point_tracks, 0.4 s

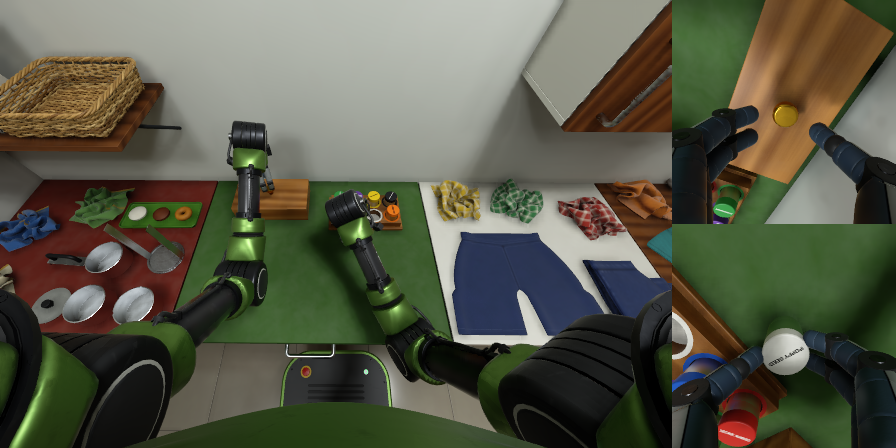R 57 33 811, 0 54 84, -50 73 -47, 34, tips 0 -26 146, 12 25 147, -12 25 147. L -231 -144 834, 0 54 84, -35 -79 50, 45, tips 0 32 145, 12 -31 146, -12 -31 147. Base. Head 0 57. Camera 1565, 0 -54 -84
0: (355.3, 211.9, 0.710)
1: (356.5, 227.2, 0.824)
2: (348.7, 239.7, 0.799)
3: (0.000, -0.026, 0.146)
4: (0.012, 0.025, 0.147)
5: (-0.012, 0.025, 0.147)
10: (255.1, 151.2, 0.732)
11: (262.9, 172.6, 0.850)
12: (267.0, 186.5, 0.817)
13: (0.000, 0.032, 0.145)
14: (0.012, -0.031, 0.146)
15: (-0.012, -0.031, 0.147)
base: (0.000, 0.000, 0.000)
head: (0.001, 1.002)

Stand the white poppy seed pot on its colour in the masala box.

0: (355.4, 210.7, 0.705)
1: (355.4, 228.0, 0.815)
2: (349.9, 236.9, 0.797)
3: (0.000, -0.013, 0.141)
4: (0.012, 0.013, 0.144)
5: (-0.012, 0.014, 0.144)
10: (255.1, 151.2, 0.732)
11: (262.9, 172.6, 0.850)
12: (267.0, 186.6, 0.817)
14: (0.012, -0.030, 0.146)
